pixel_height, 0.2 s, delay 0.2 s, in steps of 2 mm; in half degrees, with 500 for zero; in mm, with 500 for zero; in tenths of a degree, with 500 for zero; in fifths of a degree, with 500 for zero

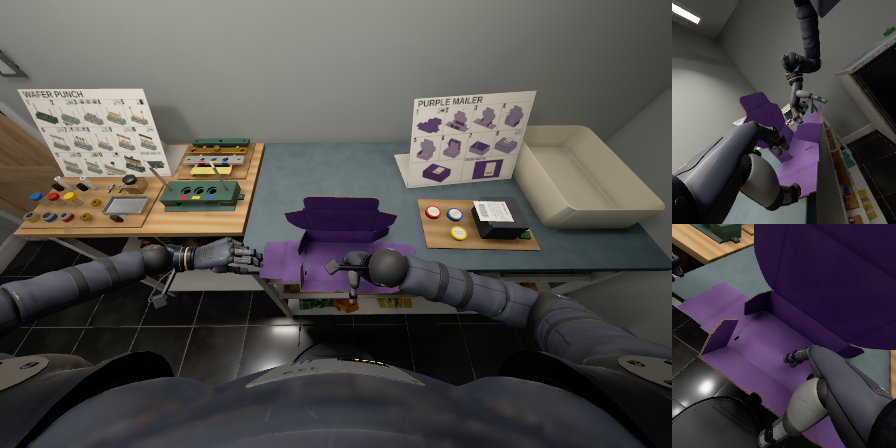R 36 619 213, -19 94 -28, -11 26 96, 96, tips 15 -12 123, 23 106 124, 7 106 126, -10 41 66, -21 39 60. L -236 600 249, 60 79 11, -78 61 -14, 50, tips 15 -14 124, 24 -79 125, 6 -80 126, -10 -41 66, -21 -39 60. Base. Head 0 57. Camera 1547, 0 84 54, 100 0 0

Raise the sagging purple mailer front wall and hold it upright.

R348278460508502501500t500500500i501499500m500500500r500500500l500500500 L250265474500500500501t500500500i501500500m500500500r500500500l500500500 B500500500
